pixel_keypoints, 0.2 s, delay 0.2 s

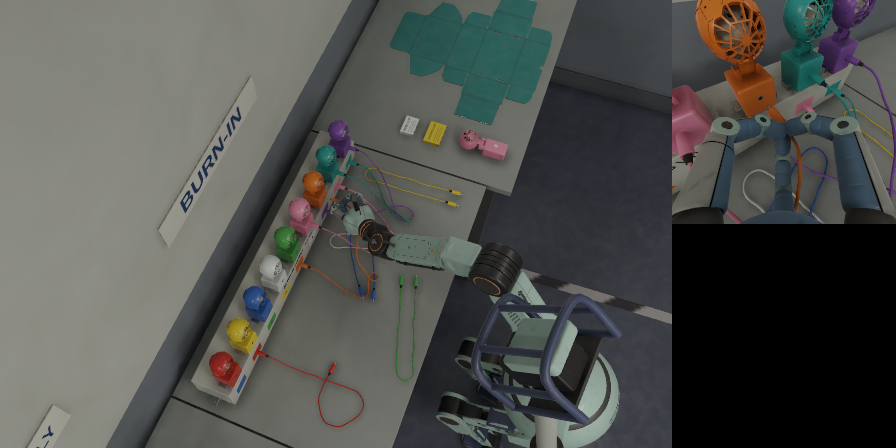R 16 -62 2015, -47 -48 74, 86 -5 51, 1, tips 0 -5 130, 8 5 133, -9 4 133. Base. Camera 1868, -4 -47 -88

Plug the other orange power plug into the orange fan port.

R523494500501467501504467499t500506497i487493490m514494489
